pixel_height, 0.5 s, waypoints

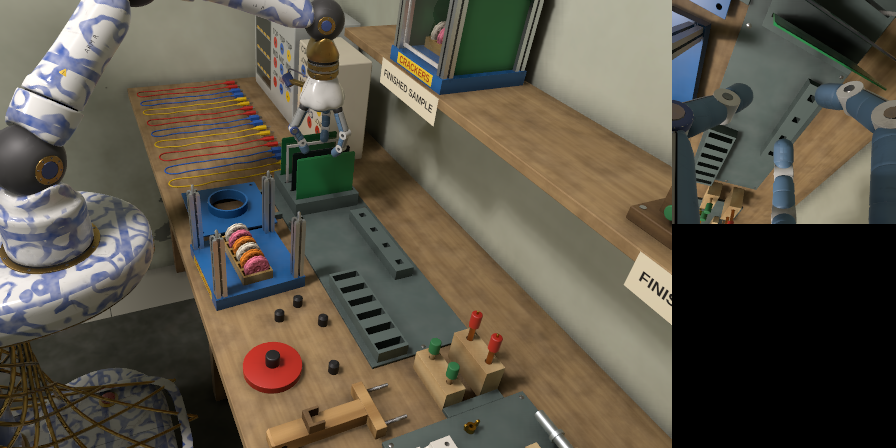R 10 546 1027, 4 100 1, 93 -4 38, 55, tips 0 -35 147, 31 18 146, -31 17 147. Base. Camera 737, 4 59 81, 100 -7 0

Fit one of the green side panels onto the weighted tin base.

R326138175499556504500t500501500i500500500m500500500 B500500500
